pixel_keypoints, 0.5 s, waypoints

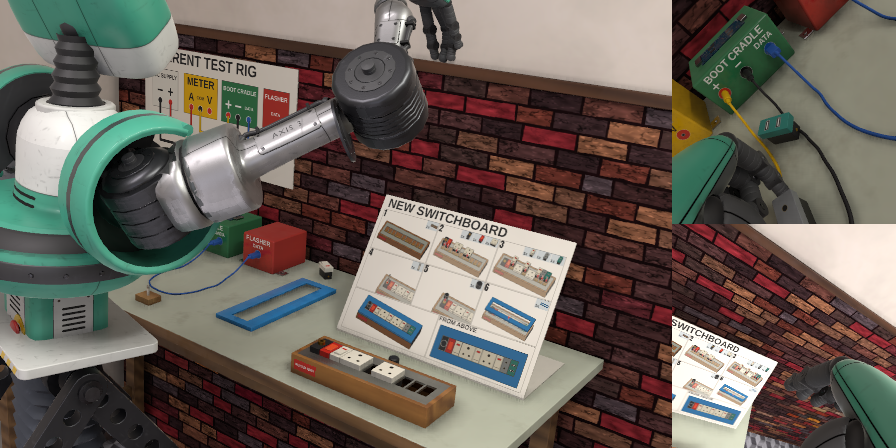R 112 -258 1266, -6 95 31, 80 -14 59, 96, tips 15 -12 123, 21 106 124, 4 106 125, -13 107 122, -28 104 102. L -515 75 1980, -6 95 32, -72 18 -67, 25, tips 15 -17 124, 15 -73 125, 7 -43 73, -10 -40 65, -21 -39 59. Base. Camera 744, 6 -95 -31

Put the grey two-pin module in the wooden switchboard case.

R580131500 L282456495277530498288527493t501479496i502520495m500500495r500500494l501499496 B500500500
